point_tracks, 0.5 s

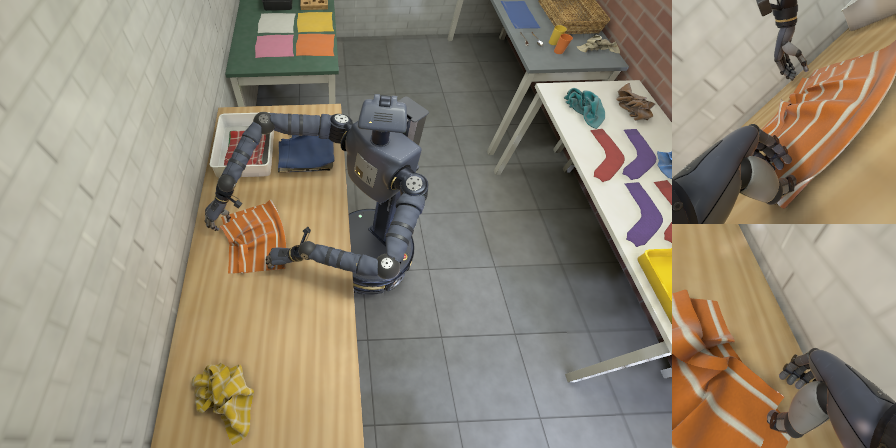R -514 -1 1627, 4 50 87, -75 59 -30, 46, tips 15 16 125, 21 77 125, 4 78 125, -13 78 122, -27 80 109. L -252 160 1556, -23 49 84, 96 24 13, 16, tips 15 -32 124, 21 -62 125, 4 -62 125, -12 -63 122, -28 -65 109. Base. Camera 1423, -1 -53 -85
0: (212.3, 208.7, 1.523)
1: (227.4, 218.6, 1.637)
2: (214.9, 227.2, 1.617)
3: (0.015, 0.016, 0.125)
4: (0.021, 0.077, 0.125)
5: (0.004, 0.078, 0.125)
6: (-0.013, 0.078, 0.122)
7: (-0.027, 0.080, 0.109)
10: (279.4, 248.2, 1.455)
11: (280.7, 261.1, 1.559)
12: (272.5, 259.2, 1.554)
13: (0.015, -0.032, 0.124)
14: (0.021, -0.062, 0.125)
15: (0.004, -0.062, 0.125)
16: (-0.012, -0.063, 0.122)
17: (-0.028, -0.065, 0.109)
base: (0.000, 0.000, 0.000)

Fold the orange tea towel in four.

0: (212.0, 211.2, 1.533)
1: (228.3, 220.4, 1.646)
2: (215.8, 228.9, 1.629)
5: (0.004, 0.077, 0.125)
7: (-0.027, 0.081, 0.109)
10: (279.5, 248.4, 1.456)
11: (280.9, 261.2, 1.560)
12: (272.3, 259.3, 1.555)
13: (0.016, -0.030, 0.124)
14: (0.021, -0.063, 0.125)
base: (0.000, 0.000, 0.001)
